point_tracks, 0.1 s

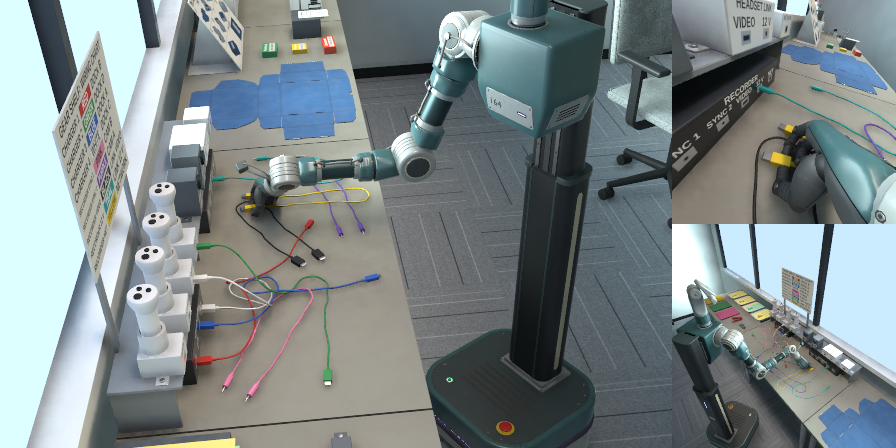R -221 -33 2130, -37 78 50, -9 -56 82, 4, tips 18 33 106, 21 60 108, 7 44 67, -9 40 59, -21 40 53. Base. Camera 1168, -5 -82 -57
0: (266.7, 173.7, 2.070)
1: (251.8, 213.1, 2.120)
2: (251.7, 208.1, 2.139)
3: (0.018, 0.033, 0.106)
4: (0.021, 0.060, 0.108)
5: (0.007, 0.044, 0.067)
6: (-0.009, 0.040, 0.059)
7: (-0.021, 0.040, 0.053)
base: (0.000, 0.000, 0.000)

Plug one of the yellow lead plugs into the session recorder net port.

0: (266.7, 174.2, 2.071)
1: (251.8, 213.1, 2.122)
2: (251.8, 209.0, 2.138)
3: (0.020, 0.054, 0.094)
4: (0.023, 0.039, 0.094)
5: (0.007, 0.044, 0.064)
6: (-0.009, 0.041, 0.057)
7: (-0.021, 0.041, 0.052)
